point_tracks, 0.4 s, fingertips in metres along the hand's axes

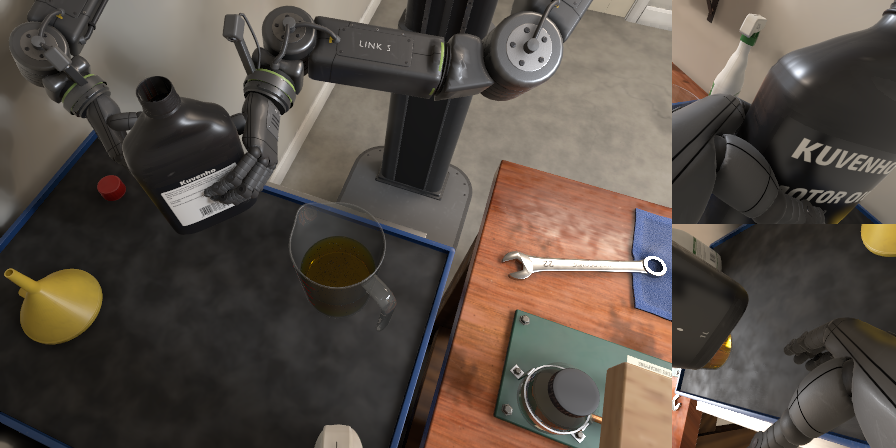R -240 -111 653, 97 11 22, -15 98 14, 81, tips 13 -10 103, 18 89 104, 3 90 105, -11 90 102, -24 88 86. L -154 -58 535, -80 60 6, -52 -74 43, 50, tips 14 -2 105, 17 -65 105, 3 -65 105, -11 -65 102, -24 -64 91. Camera 642, -1 -49 -87
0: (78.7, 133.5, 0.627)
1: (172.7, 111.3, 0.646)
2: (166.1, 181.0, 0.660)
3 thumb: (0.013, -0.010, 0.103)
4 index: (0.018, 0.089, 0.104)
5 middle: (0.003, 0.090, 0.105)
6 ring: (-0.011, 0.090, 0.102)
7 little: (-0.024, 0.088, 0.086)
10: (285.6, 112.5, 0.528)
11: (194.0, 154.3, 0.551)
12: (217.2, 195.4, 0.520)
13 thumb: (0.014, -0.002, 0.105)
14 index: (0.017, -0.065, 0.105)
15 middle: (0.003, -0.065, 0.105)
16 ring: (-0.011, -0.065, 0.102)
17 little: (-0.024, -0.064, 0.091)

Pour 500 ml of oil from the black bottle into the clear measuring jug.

0: (79.2, 133.6, 0.626)
1: (173.3, 111.4, 0.646)
2: (166.6, 181.2, 0.660)
10: (297.3, 163.8, 0.617)
11: (220.1, 201.6, 0.637)
12: (236.8, 231.2, 0.613)
13 thumb: (0.014, -0.038, 0.099)
14 index: (0.017, -0.048, 0.101)
15 middle: (0.003, -0.056, 0.103)
16 ring: (-0.011, -0.061, 0.101)
17 little: (-0.023, -0.063, 0.091)
